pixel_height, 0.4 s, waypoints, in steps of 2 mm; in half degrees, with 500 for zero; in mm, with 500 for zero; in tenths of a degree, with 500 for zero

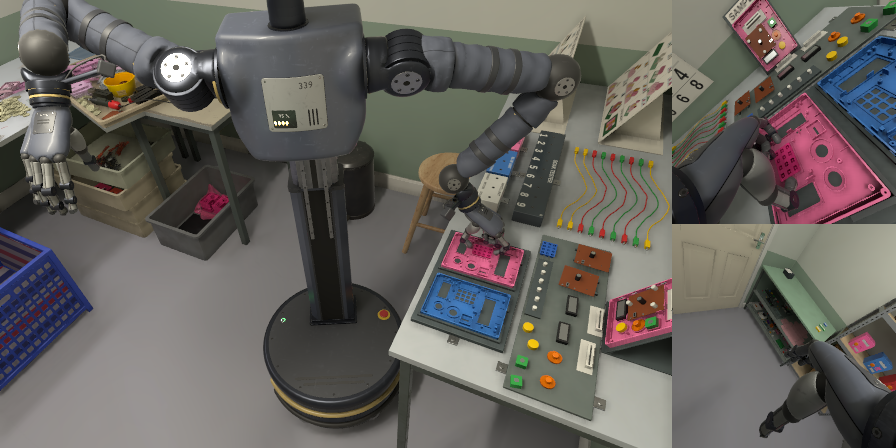R -484 474 643, 0 100 0, 1 0 -100, 96, tips 15 -12 123, 21 106 124, 4 106 125, -13 107 122, -28 104 102. L 321 915 847, -1 100 -2, -89 -1 46, 36, tips 15 -11 112, 15 -82 113, 6 -44 74, -10 -40 66, -21 -39 60. Base. Camera 1740, -5 68 73, 100 7 0

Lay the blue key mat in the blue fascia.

R081184633 L483241429500500500499t500500499i500500500m500500500r500500500l500500500 B500500500
